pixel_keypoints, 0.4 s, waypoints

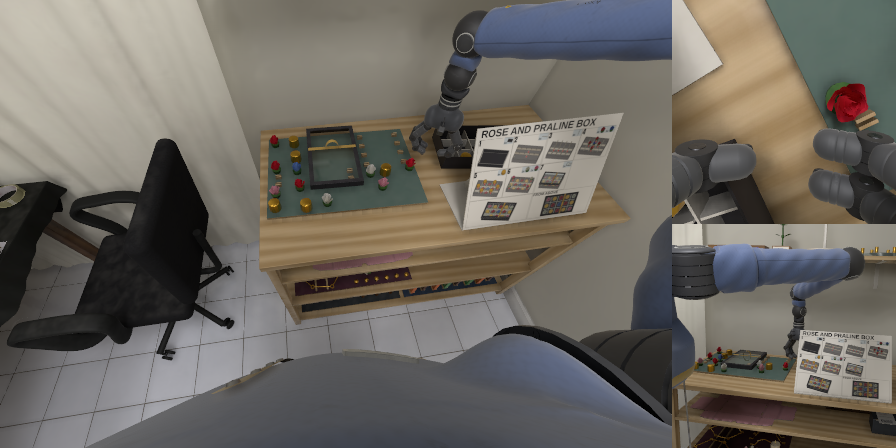R 326 -246 923, 1 54 84, -91 -34 23, 36, tips 0 -30 159, 15 29 161, -15 28 160. Base. Head -6 57. Camera 716, 0 -55 -84

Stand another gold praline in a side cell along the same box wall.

R557359486559410480542396494t500499500i500500500m500500500 B500500500 E501500
